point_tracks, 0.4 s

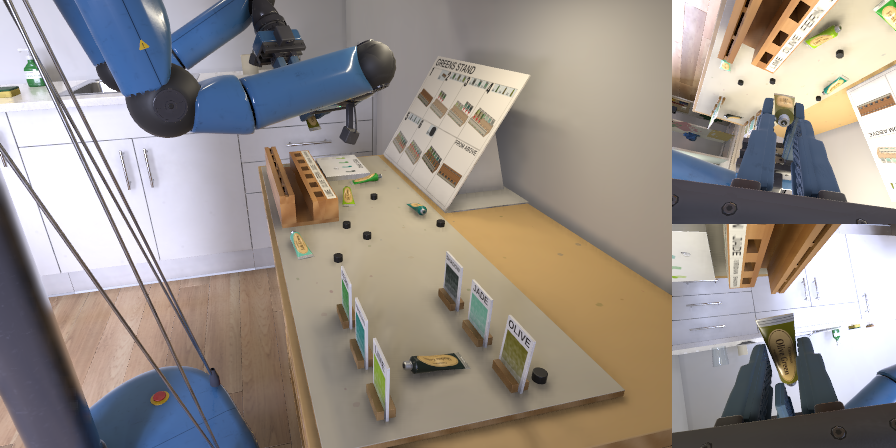R -50 -227 910, -49 11 87, -83 26 -50, 25. L -82 -285 932, 39 90 -17, 83 -26 50, 19. Base. Camera 387, -3 -90 -43
0: (339.5, 89.1, 0.806)
1: (319.5, 109.3, 0.921)
2: (300.6, 112.3, 0.899)
10: (274.0, 37.1, 0.952)
11: (303.3, 84.3, 0.941)
12: (287.0, 86.4, 0.922)
base: (0.000, 0.000, 0.000)

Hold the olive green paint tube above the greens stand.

0: (339.5, 89.0, 0.806)
1: (319.1, 109.3, 0.921)
2: (301.1, 112.1, 0.900)
10: (277.0, 44.2, 0.948)
11: (306.9, 91.6, 0.937)
12: (290.6, 94.1, 0.918)
